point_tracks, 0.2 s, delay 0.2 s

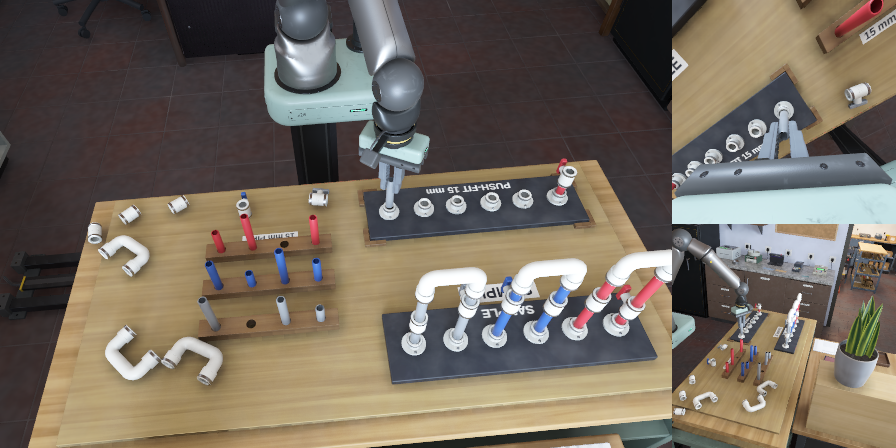R 103 -75 919, 4 60 80, -90 -32 29, 13. Base. Camera 803, -4 -60 -80
0: (393.3, 134.9, 0.823)
1: (398.4, 185.4, 0.914)
2: (381.7, 180.2, 0.924)
base: (0.000, 0.000, 0.000)

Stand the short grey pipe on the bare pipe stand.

0: (392.5, 146.8, 0.845)
1: (394.2, 193.9, 0.938)
2: (384.4, 190.8, 0.944)
